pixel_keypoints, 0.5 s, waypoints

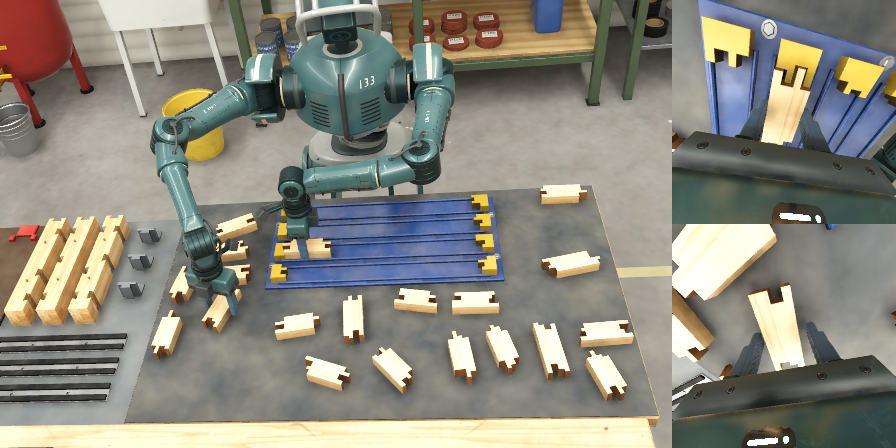R -272 196 1763, 12 73 67, 92 16 -35, 59. L -78 54 1861, 12 72 68, 6 -69 72, 43. Base. Camera 1332, -12 -72 -68

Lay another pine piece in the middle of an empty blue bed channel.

R373572502376619499396626504 L461481502469516505467549499 B500500500
